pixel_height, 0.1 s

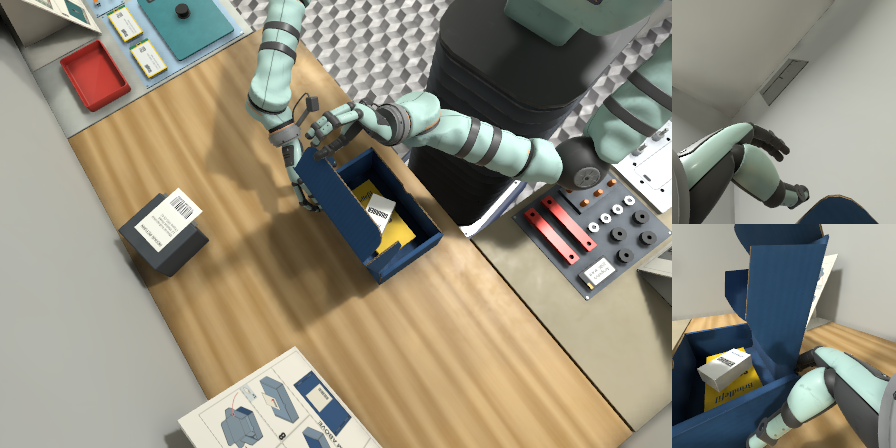R -61 787 350, 68 71 -19, -27 0 -96, 81, tips 13 -11 103, 18 88 105, 3 89 105. L -53 530 298, -82 6 -57, 5 100 4, 44, tips 13 -11 104, 17 -68 105, 4 -67 105. Base. Camera 841, -5 95 32, 100 5 0

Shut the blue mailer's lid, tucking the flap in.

R326184055500500500500t500500500i500501500m500499500 L321147297499501501499t500500500i500500499 B500500500
